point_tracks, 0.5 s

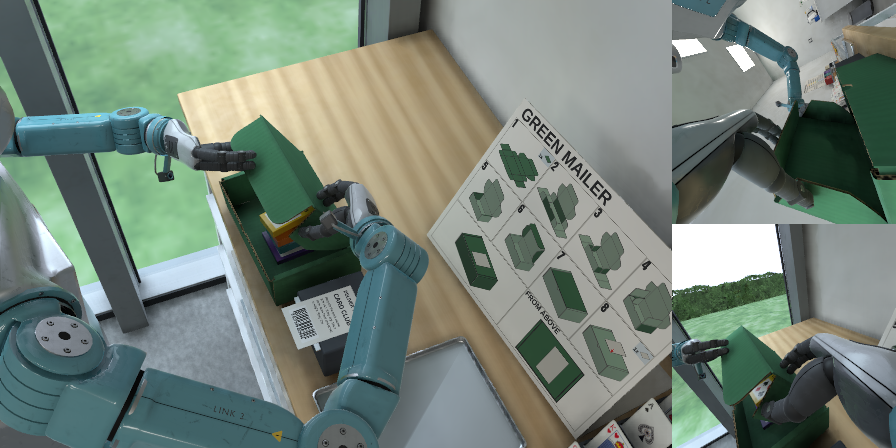R -31 -15 1181, -71 14 69, 40 -72 56, 58, tips 14 12 124, 21 85 125, 4 85 125. L -145 -116 1255, 99 -3 11, -11 -35 93, 87, tips 15 2 126, 21 -101 125, 4 -99 125. Base. Camera 1908, -1 -62 -79
0: (373.6, 201.1, 1.099)
1: (304.0, 232.0, 1.159)
2: (325.2, 195.5, 1.203)
3: (0.014, 0.012, 0.124)
4: (0.021, 0.085, 0.125)
5: (0.004, 0.085, 0.125)
10: (170.9, 153.4, 1.242)
11: (245.8, 143.3, 1.305)
12: (246.2, 160.8, 1.205)
13: (0.015, 0.002, 0.126)
14: (0.021, -0.101, 0.125)
15: (0.004, -0.099, 0.125)
base: (0.000, 0.000, 0.000)

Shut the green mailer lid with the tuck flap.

0: (369.5, 204.5, 1.099)
1: (300.0, 234.4, 1.159)
2: (320.8, 198.7, 1.202)
3: (0.015, 0.013, 0.124)
4: (0.021, 0.084, 0.125)
5: (0.005, 0.083, 0.125)
10: (168.5, 159.0, 1.250)
11: (243.4, 148.4, 1.310)
12: (243.0, 168.7, 1.214)
13: (0.015, 0.002, 0.125)
14: (0.021, -0.096, 0.126)
